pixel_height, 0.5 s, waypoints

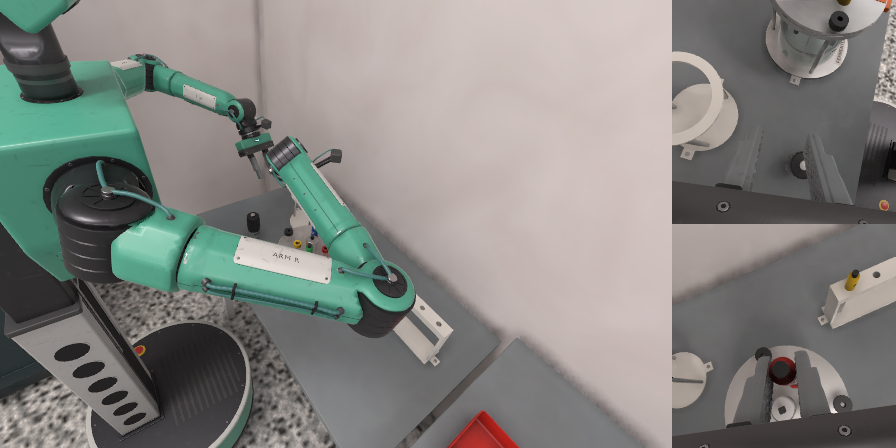R 54 542 665, 56 80 22, 37 0 -93, 19. L -165 621 907, 41 82 -40, -71 1 -71, 36. Base. Camera 895, 8 67 74, 99 -12 0

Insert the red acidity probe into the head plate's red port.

R328226277500500500492 L265172274 B500500500
